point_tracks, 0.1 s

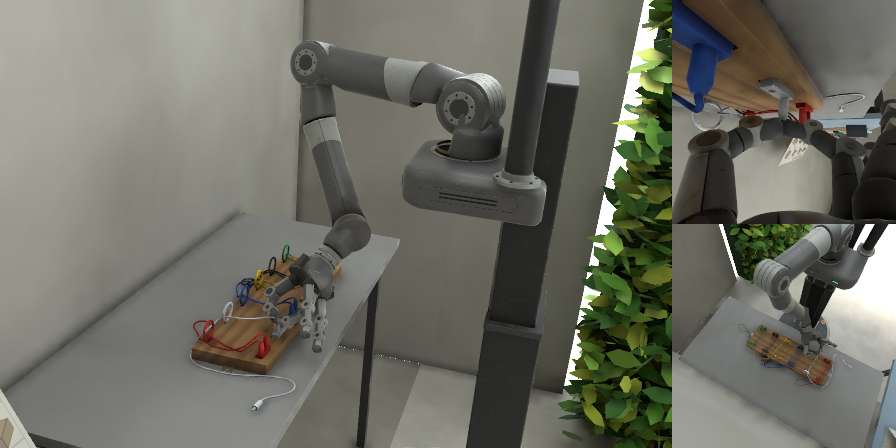R -136 217 1567, -61 74 -28, 67 30 -67, 0, tips 0 -12 159, 30 118 162, 0 6 160, -30 118 162. Base. Camera 851, 6 -93 -37
0: (307.9, 279.3, 1.601)
1: (271.7, 318.2, 1.574)
2: (277.2, 321.7, 1.560)
3: (0.000, -0.012, 0.159)
4: (0.030, 0.118, 0.162)
5: (0.000, 0.006, 0.160)
6: (-0.030, 0.118, 0.162)
base: (0.000, 0.000, 0.000)

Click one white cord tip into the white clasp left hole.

0: (307.6, 280.5, 1.604)
1: (271.5, 319.4, 1.577)
2: (276.9, 322.9, 1.563)
3: (0.000, -0.008, 0.156)
5: (0.000, 0.000, 0.158)
6: (-0.030, 0.118, 0.163)
